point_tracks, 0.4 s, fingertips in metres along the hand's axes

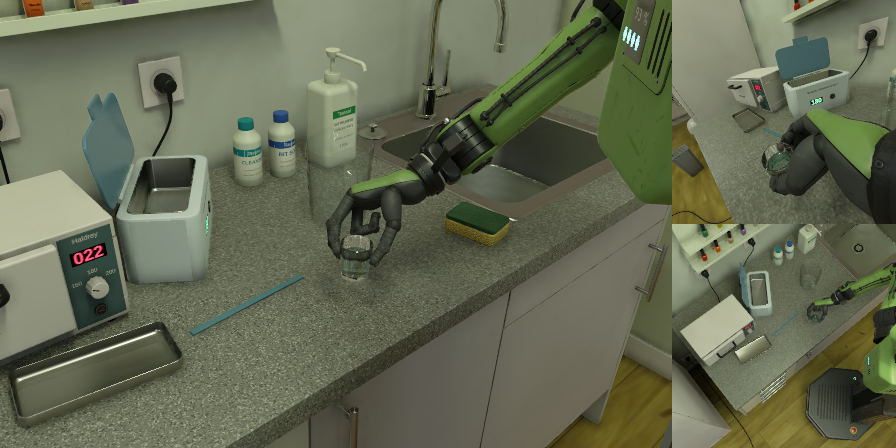R 28 39 874, -30 93 -23, -92 -22 31, 37, tips 15 19 124, 24 72 125, 6 71 125, -10 43 56. Camera 569, 1 -86 -51
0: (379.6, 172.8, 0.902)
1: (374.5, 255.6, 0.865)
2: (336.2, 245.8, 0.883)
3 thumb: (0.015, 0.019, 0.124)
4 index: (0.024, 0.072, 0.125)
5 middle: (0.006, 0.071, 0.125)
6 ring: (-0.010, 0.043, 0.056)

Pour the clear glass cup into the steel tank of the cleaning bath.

0: (343.0, 164.0, 0.873)
1: (311.1, 244.0, 0.847)
2: (288.0, 231.9, 0.869)
3 thumb: (0.016, 0.028, 0.123)
4 index: (0.023, 0.067, 0.125)
5 middle: (0.006, 0.067, 0.124)
6 ring: (-0.010, 0.042, 0.056)
